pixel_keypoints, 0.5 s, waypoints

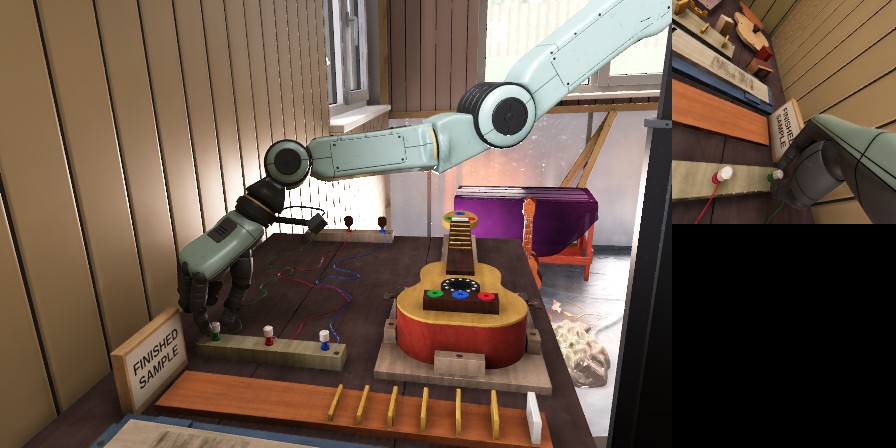R -185 146 738, -15 91 38, -73 16 -67, 7, tips 20 36 149, 22 72 151, 8 52 89, -13 48 80. Base. Camera 397, -5 -96 -28

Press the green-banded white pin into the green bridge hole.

R383540502384641499373647504t500508498i501489498m500500499r500500499
